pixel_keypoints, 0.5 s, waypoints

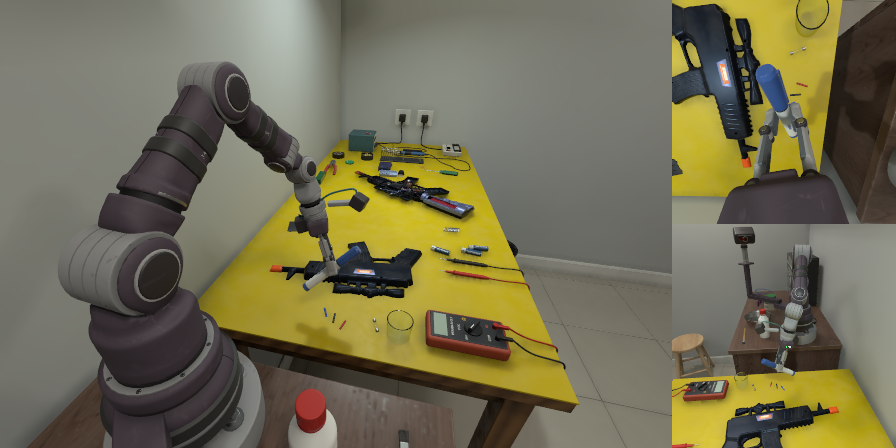R -9 74 571, 26 86 44, 4 45 -89, 16. Camera 1231, 0 -86 -50

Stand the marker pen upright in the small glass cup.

R495507432549564379549576400
